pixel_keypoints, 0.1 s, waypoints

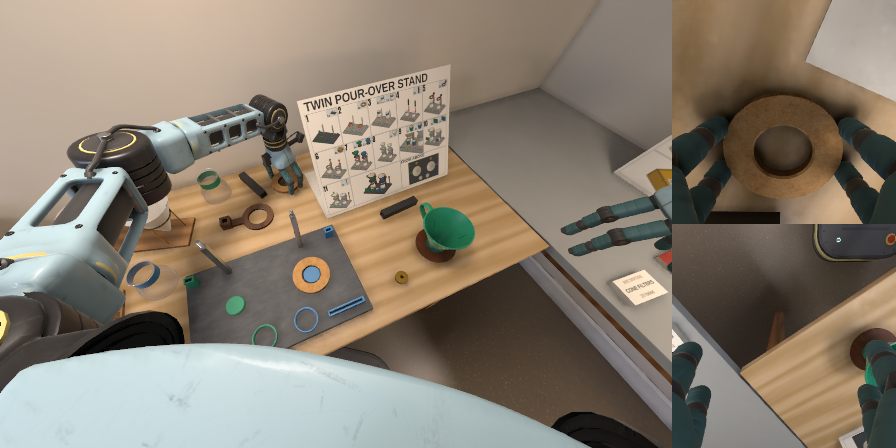R 432 34 350, 0 54 84, -98 -17 11, 112, tips 19 -66 131, 19 66 131, -19 66 131, -19 -66 131. L -156 -138 729, 0 53 85, 72 59 -37, 76, tips 19 46 131, 19 -47 131, -19 -48 131, -19 47 131. Base. Head 12 57. Camera 1335, 0 -54 -84

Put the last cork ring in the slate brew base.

R881455499835544500737520500r500500500 L440382491457440495441421487t500488500i500518500m500518500r500482500 B501500500 E500499
